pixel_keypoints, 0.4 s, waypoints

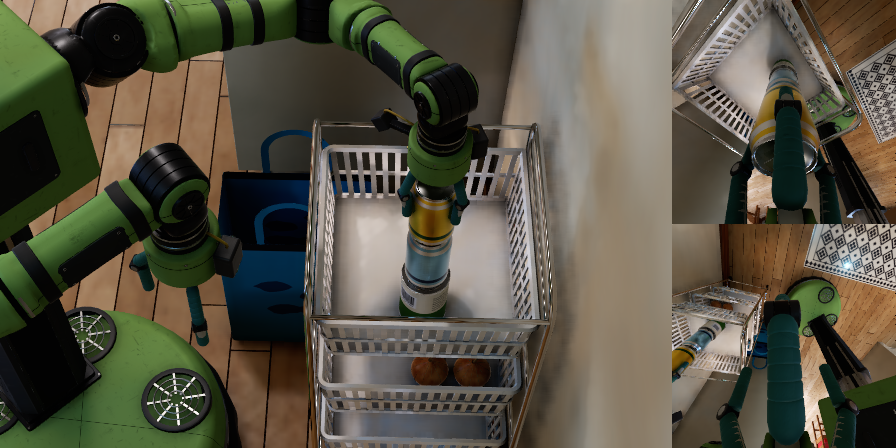R -165 88 1311, 1 56 83, -73 57 -38, 102. L 136 -30 1562, 1 56 83, -21 81 -55, 65. Camera 2240, -1 -56 -83

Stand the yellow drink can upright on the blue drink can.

R346527500 L601390502591500503600437500
